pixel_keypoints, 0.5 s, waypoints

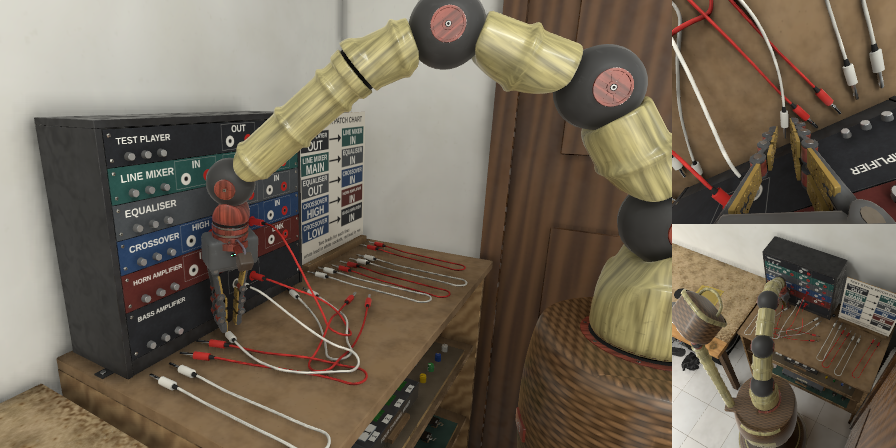R -209 180 891, -11 90 41, -84 14 -52, 20. Base. Camera 461, 0 -96 -27

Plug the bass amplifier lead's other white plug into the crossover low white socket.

R395575506404649507384657506 B500500500
